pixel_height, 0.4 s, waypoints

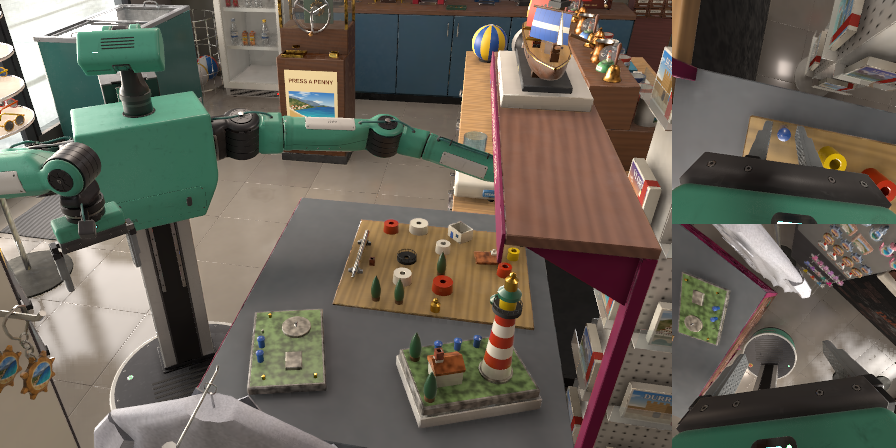R -439 613 830, 1 100 0, -82 1 -58, 110. L 526 927 1379, 27 96 -6, -17 -1 -98, 34. Base. Camera 954, -1 53 85, 100 2 0

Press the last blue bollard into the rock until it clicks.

R102270342500502500500 L521238028500500500466 B500500499
